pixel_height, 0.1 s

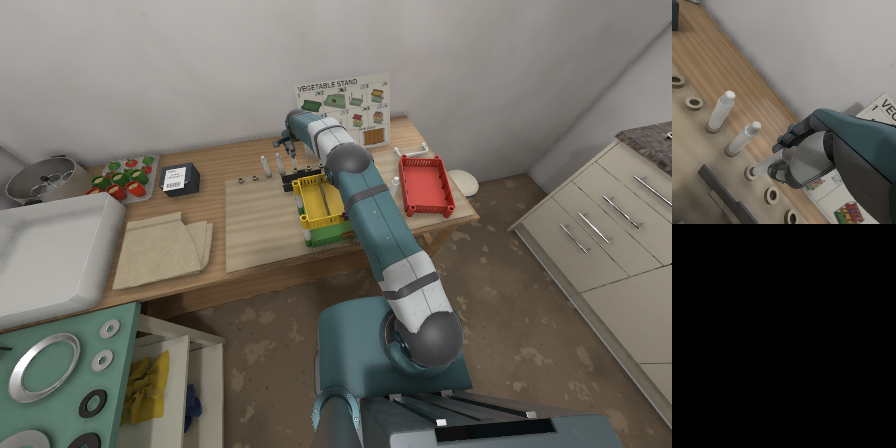R -181 650 757, 0 100 0, -42 0 91, 15, tips 16 31 124, 24 60 125, 7 62 125. Base. Head -4 58. Camera 766, 0 84 54, 100 0 0

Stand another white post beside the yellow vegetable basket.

R290149152501499500486t501510497i499495498m500495498 B500500500
